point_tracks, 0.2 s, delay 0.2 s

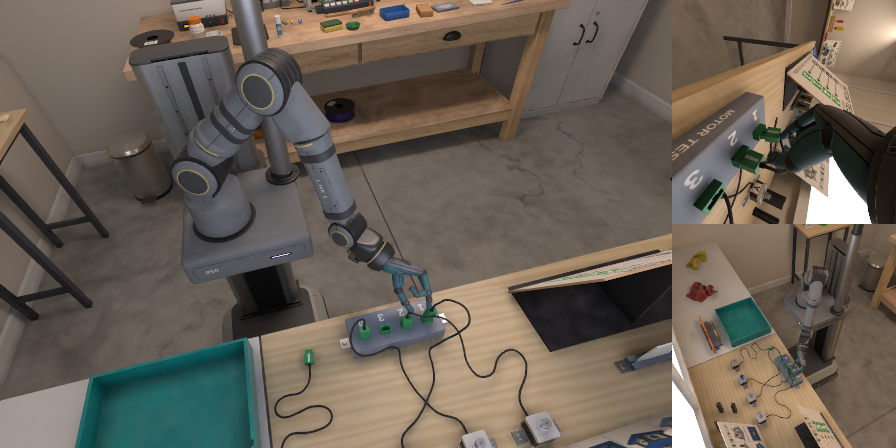R 167 170 787, 22 97 -4, 97 -22 11, 13, tips 13 25 104, 11 64 107, 5 37 62. Base. Camera 783, -7 -68 -73
0: (402.5, 248.4, 0.791)
1: (408.4, 306.9, 0.785)
2: (423.4, 303.1, 0.788)
3: (0.013, 0.025, 0.104)
4: (0.011, 0.064, 0.107)
5: (0.005, 0.037, 0.062)
base: (0.000, 0.000, 0.000)

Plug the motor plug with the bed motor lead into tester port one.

0: (405.7, 243.7, 0.795)
1: (412.5, 301.7, 0.788)
2: (425.4, 298.5, 0.792)
3: (0.012, 0.025, 0.104)
4: (0.013, 0.055, 0.105)
